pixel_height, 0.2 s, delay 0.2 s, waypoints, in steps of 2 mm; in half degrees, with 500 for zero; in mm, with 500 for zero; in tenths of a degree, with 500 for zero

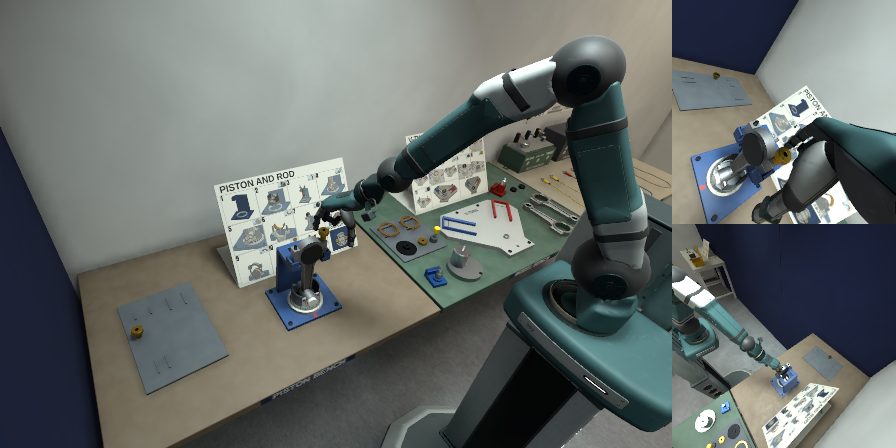R 54 601 737, -2 100 -1, -86 -1 51, 58, tips 15 -3 124, 15 97 126, 6 43 74. Base. Camera 856, 6 61 79, 99 -10 0

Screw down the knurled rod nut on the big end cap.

R338234127501499499501t500500500i500500500m500500500 B500500500
